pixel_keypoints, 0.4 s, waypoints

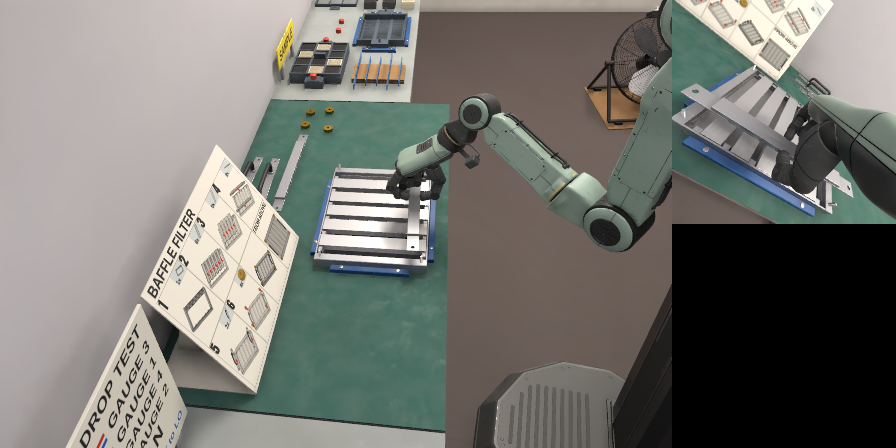R 185 -57 1393, 5 74 67, -99 -6 14, 9, tips 22 38 128, 23 78 130, 8 54 76, -13 51 68. Base. Camera 976, -6 -74 -67

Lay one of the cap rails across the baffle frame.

R579408507581470507572469506t501507497i501492497m500500499r500501499 B500500500
